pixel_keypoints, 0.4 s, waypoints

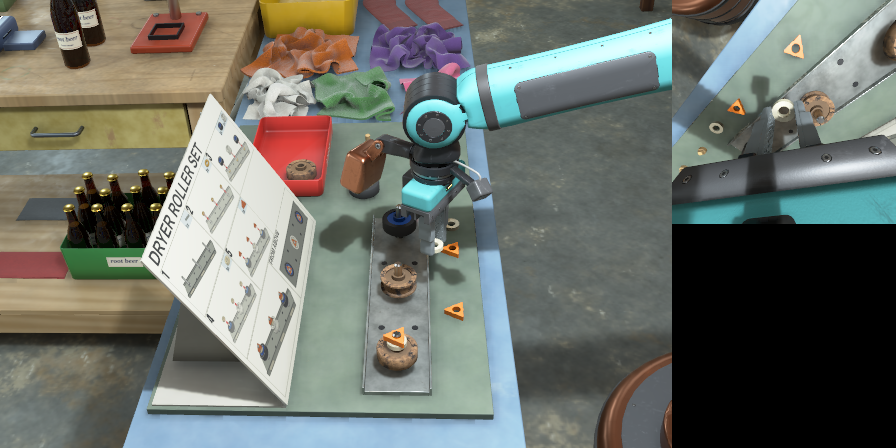R 148 25 1232, 6 80 60, -56 52 -64, 26. Camera 882, -7 -80 -60

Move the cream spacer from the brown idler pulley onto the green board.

R617472538619558530613568543
